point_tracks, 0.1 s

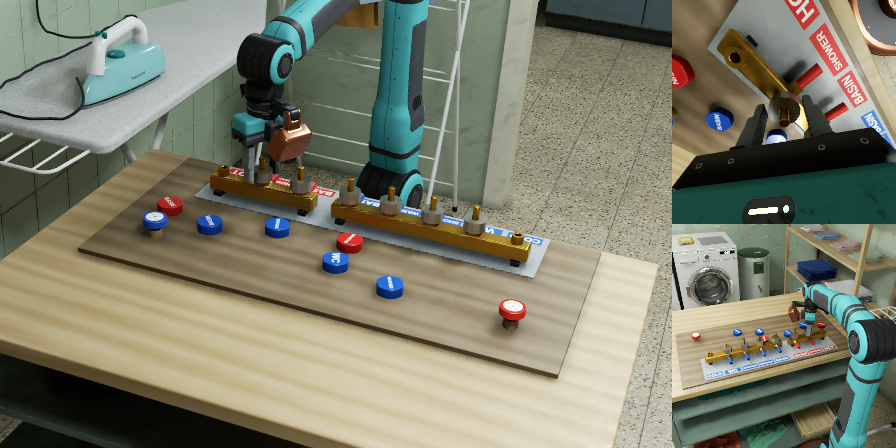R -141 -102 2079, -6 87 48, 76 -27 58, 49. Base. Camera 1004, 6 -87 -48
0: (262.6, 111.6, 2.021)
1: (246.0, 174.1, 2.059)
2: (275.3, 165.3, 2.100)
base: (0.000, 0.000, 0.000)

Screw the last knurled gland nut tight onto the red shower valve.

0: (262.5, 111.7, 2.021)
1: (254.6, 171.6, 2.071)
2: (266.9, 167.9, 2.088)
